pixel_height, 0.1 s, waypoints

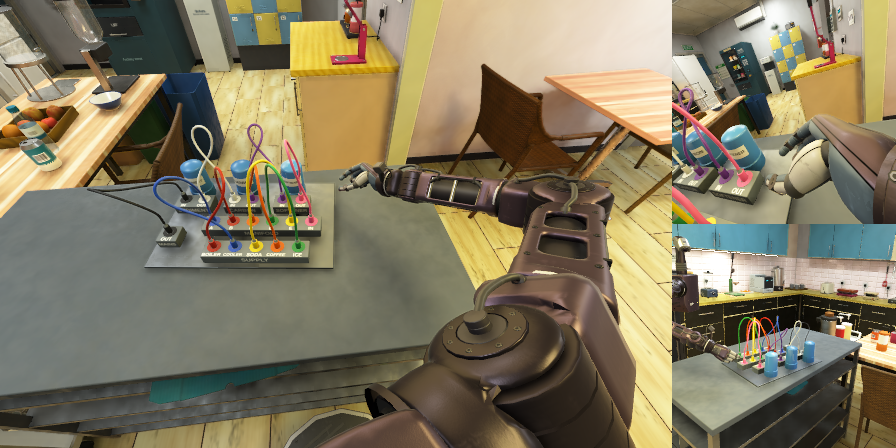R 17 463 550, -85 52 5, 6 -1 100, 16, tips 13 19 104, 13 59 105, 6 37 62, -8 34 56, -18 33 49. Base. Head -36 49. Camera 586, 0 75 66, 100 0 0

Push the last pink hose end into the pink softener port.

R359180144499502502501t500500500i500500500m500500500r500500500l500500498 B500500500 E497499
